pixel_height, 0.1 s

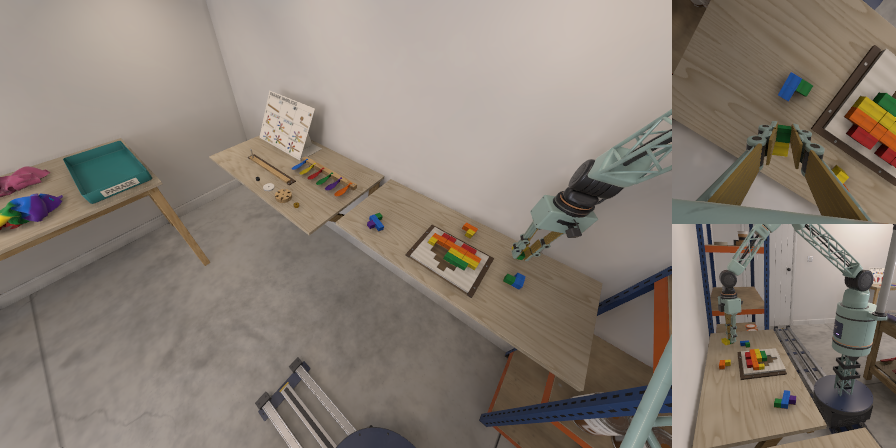R 695 714 509, 1 100 1, -96 0 28, 25. Base. Camera 790, 0 74 68, 100 0 0

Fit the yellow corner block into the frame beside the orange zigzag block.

R514248093499506500487 B500500500
